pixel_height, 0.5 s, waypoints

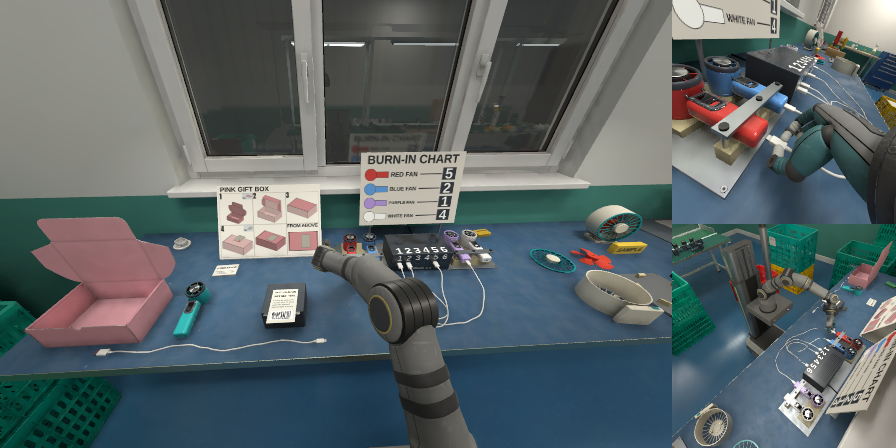R 70 575 598, -1 87 48, 100 -3 7, 3, tips 16 27 91, 15 47 92, 6 38 52. Base. Camera 617, 0 53 85, 100 0 0

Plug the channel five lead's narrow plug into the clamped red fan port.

R354268043500499500497t501511494i502490494m500500500
